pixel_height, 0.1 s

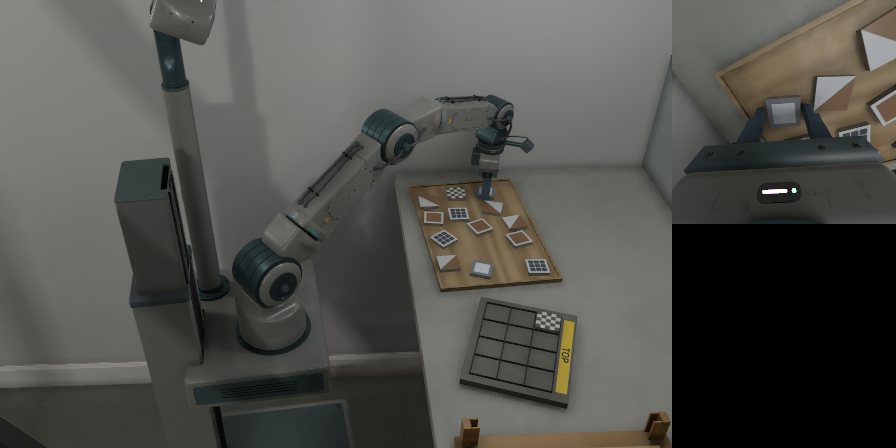R 360 1072 1542, 0 100 0, -23 0 -97, 54. Base. Camera 1096, -2 61 80, 100 3 0

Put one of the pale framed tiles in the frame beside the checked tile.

R485188025500500500488 B500500500
